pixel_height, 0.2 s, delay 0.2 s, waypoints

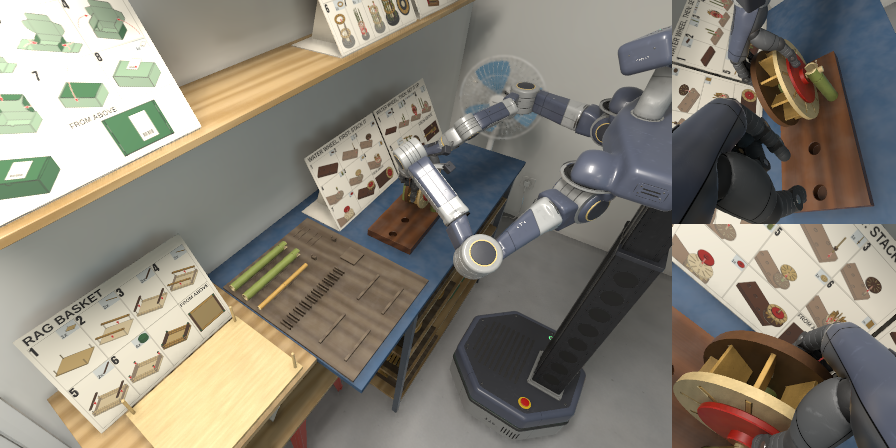R 299 814 1152, 0 100 0, -85 0 52, 64, tips 15 3 124, 21 83 126, 3 82 126, -13 81 122, -28 81 110. L 224 741 942, 0 100 0, -30 0 -95, 15, tips 15 -26 124, 15 -68 125, 6 -43 75, -10 -40 67, -21 -39 60. Base. Camera 990, -2 67 74, 100 2 0

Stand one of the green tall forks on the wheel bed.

R423173177501499500524t500489500i500516500m500517500r500518500l500518496 L413193250500501500499t499500499i500500500m500500499r500500500l500500499 B500499500
